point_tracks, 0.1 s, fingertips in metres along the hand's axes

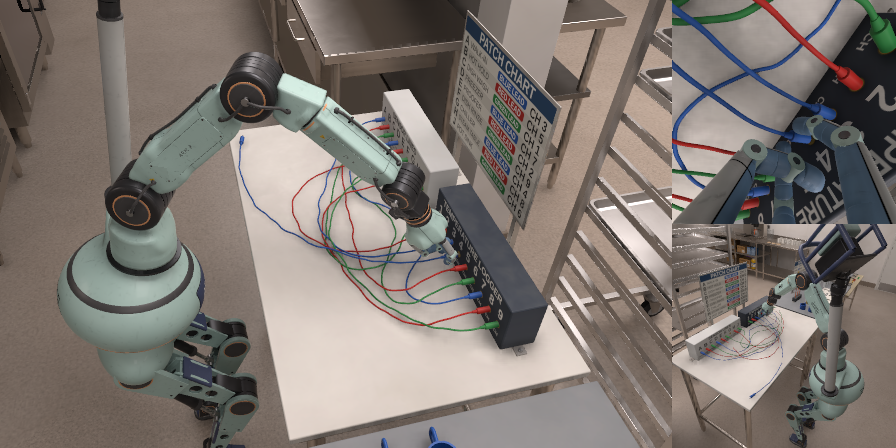R 237 73 1361, 41 59 69, 88 -46 -13, 29, tips 0 28 102, 17 10 147, -17 9 146. Base. Camera 1037, 0 -73 -68
0: (422.5, 224.1, 1.278)
1: (429.4, 260.0, 1.364)
2: (448.6, 250.3, 1.358)
3 thumb: (0.000, 0.028, 0.102)
4 index: (0.017, 0.010, 0.147)
5 middle: (-0.017, 0.009, 0.146)
base: (0.000, 0.000, 0.000)

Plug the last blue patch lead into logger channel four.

0: (422.6, 224.1, 1.278)
1: (430.9, 259.3, 1.364)
2: (447.3, 251.0, 1.359)
4 index: (0.009, 0.005, 0.147)
5 middle: (-0.009, 0.005, 0.147)
